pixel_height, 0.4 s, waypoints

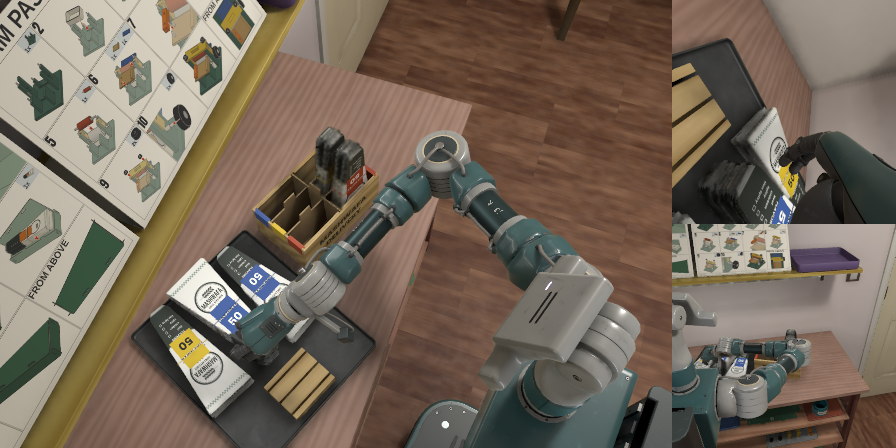R -200 1213 379, -38 87 32, -65 0 -76, 73, tips 15 2 125, 24 91 126, 6 91 126, -10 40 66, -21 39 60. Base. Camera 1317, -3 89 45, 100 4 0

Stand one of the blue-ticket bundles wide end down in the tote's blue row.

R255332103500500500498t500501500i500498500m500497500r500500499l500501499 B499500500
